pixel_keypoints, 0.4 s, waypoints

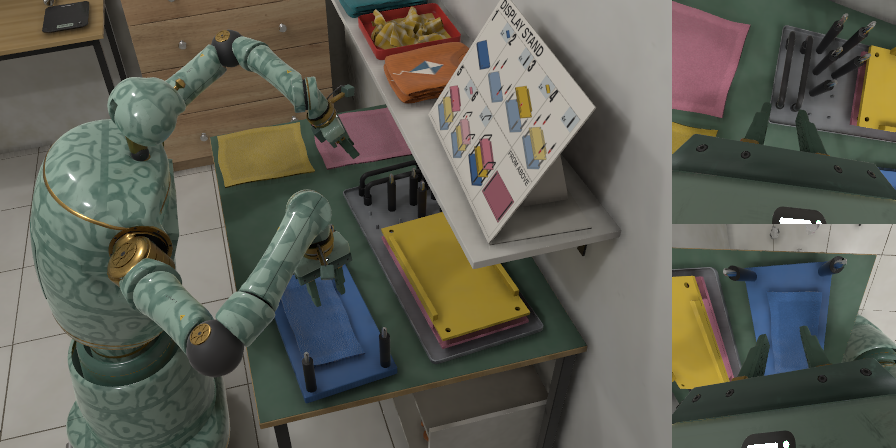R -15 136 1414, 16 75 64, -87 42 -27, 44. L 38 -190 1801, 53 52 67, 28 64 -71, 36. Base. Camera 1237, -7 -74 -67

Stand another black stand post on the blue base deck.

R514535519531568534503587538 L501355487529409488523389488 B500500500
